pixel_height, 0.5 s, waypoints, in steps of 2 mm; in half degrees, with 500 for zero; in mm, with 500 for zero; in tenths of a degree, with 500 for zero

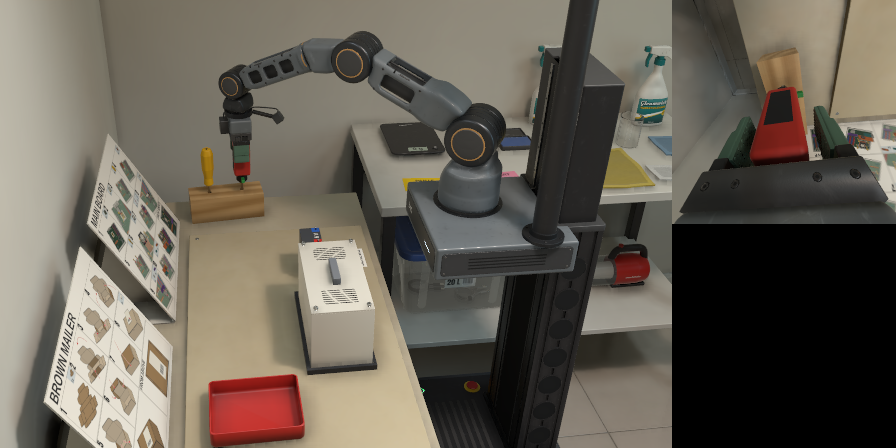R -231 938 1888, -1 100 0, 22 0 -98, 68. Base. Camera 1920, 1 52 85, 100 -2 0

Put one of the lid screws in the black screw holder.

R238125527500497500500 B500500500
